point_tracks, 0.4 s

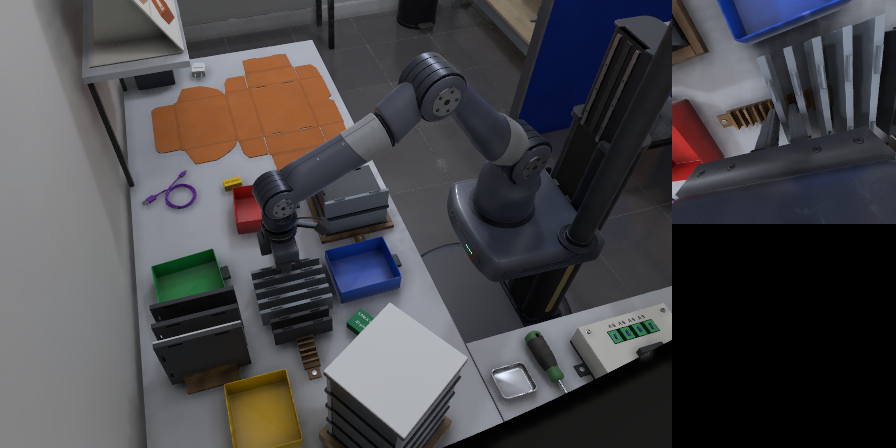R -107 94 1151, 1 65 76, 28 72 -63, 16. Base. Camera 969, -1 -66 -76
0: (279.4, 230.8, 1.060)
1: (282.3, 260.9, 1.162)
2: (286.2, 274.2, 1.140)
base: (0.000, 0.000, 0.000)

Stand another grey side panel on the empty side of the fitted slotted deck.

0: (279.5, 230.7, 1.060)
1: (283.2, 263.5, 1.158)
2: (285.5, 271.4, 1.144)
